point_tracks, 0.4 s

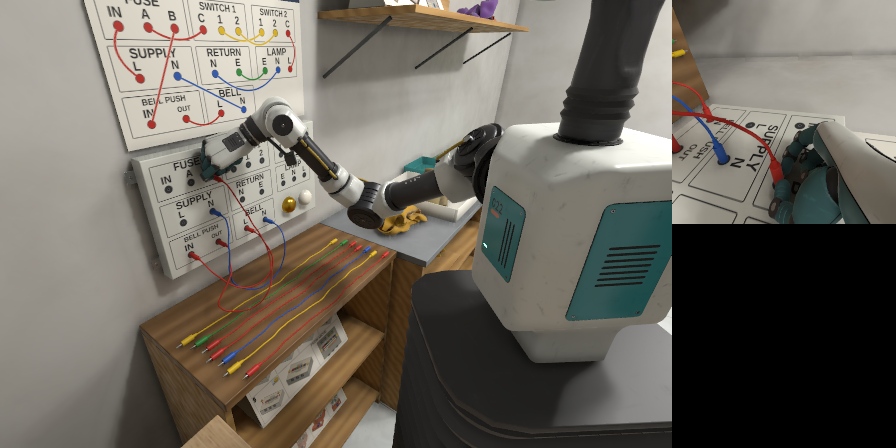R -304 -117 818, -62 42 66, -54 38 -75, 1, tips 18 35 105, 21 57 109, 7 45 63, -10 43 56, -22 42 51. Base. Camera 1404, 0 -88 -47
0: (231.2, 147.2, 0.739)
1: (214.2, 173.9, 0.826)
2: (207.3, 176.2, 0.810)
3: (0.018, 0.035, 0.105)
4: (0.021, 0.057, 0.109)
5: (0.007, 0.045, 0.063)
6: (-0.010, 0.043, 0.056)
7: (-0.022, 0.042, 0.051)
base: (0.000, 0.000, 0.000)

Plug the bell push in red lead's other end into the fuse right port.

0: (236.4, 151.3, 0.730)
1: (219.5, 177.5, 0.819)
2: (210.9, 180.5, 0.800)
3: (0.019, 0.033, 0.105)
4: (0.018, 0.062, 0.108)
5: (0.007, 0.044, 0.067)
6: (-0.010, 0.042, 0.058)
7: (-0.022, 0.041, 0.052)
